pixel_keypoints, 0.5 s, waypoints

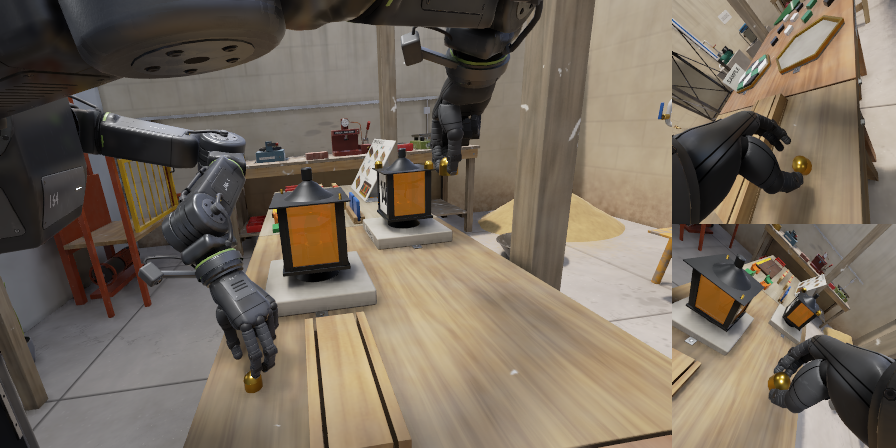R 152 -80 450, 7 96 28, 4 -28 96, 17, tips 12 23 104, 20 53 105, 5 54 105, -9 36 47, -18 36 42. L -120 184 452, 7 96 28, -76 -13 63, 38, tips 12 -14 104, 20 -65 105, 5 -64 106, -8 -34 55, -18 -33 50. Base. Camera 339, -8 -96 -28

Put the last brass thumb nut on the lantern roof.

R612267500612412516608409484t501510497i498495498m500495498r500500500l500500500 L403613523404715522431743517t500500500i500500500m500500500r500500500l500500500
